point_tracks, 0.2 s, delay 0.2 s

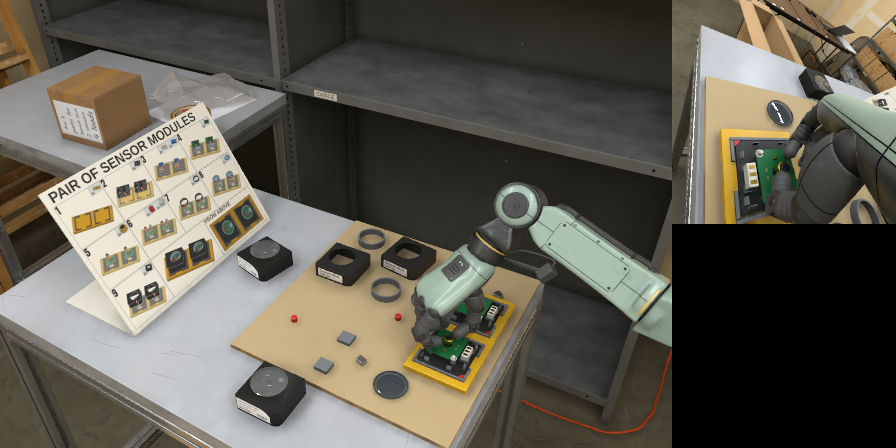R 186 197 1069, 3 81 58, -94 23 -27, 9, tips 22 36 129, 23 77 131, 8 53 89, -14 48 79. Base. Camera 829, -3 -82 -58
0: (450.7, 286.0, 0.999)
1: (453.0, 337.2, 1.073)
2: (437.4, 342.0, 1.065)
3: (0.022, 0.036, 0.129)
4: (0.023, 0.077, 0.131)
5: (0.008, 0.053, 0.089)
6: (-0.014, 0.048, 0.079)
base: (0.000, 0.000, 0.000)

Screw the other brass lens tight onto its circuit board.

0: (450.0, 285.9, 0.999)
1: (450.0, 335.0, 1.077)
2: (439.8, 344.9, 1.059)
